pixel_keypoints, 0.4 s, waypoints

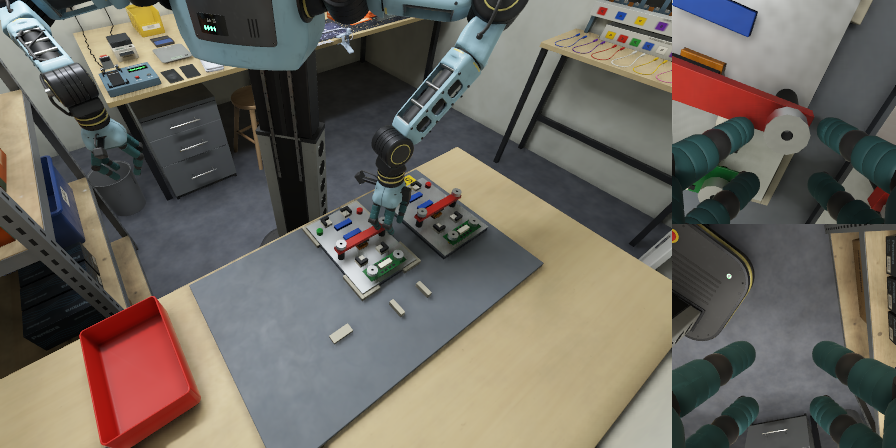R -521 -139 830, -3 60 80, -93 28 -24, 31, tips 19 -23 131, 19 24 131, -19 24 131, -19 -23 131. L 133 -6 844, 8 70 71, 55 -63 55, 34, tips 18 26 131, 19 -25 131, -19 -23 131, -19 23 131. Base. Camera 716, -1 -66 -75

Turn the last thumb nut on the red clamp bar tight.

R264355500303411501277420499t500499500i500500500m500500500r500501500 L545414432550464443537487436t500503500i500495501m500494500r500507500 B500500500
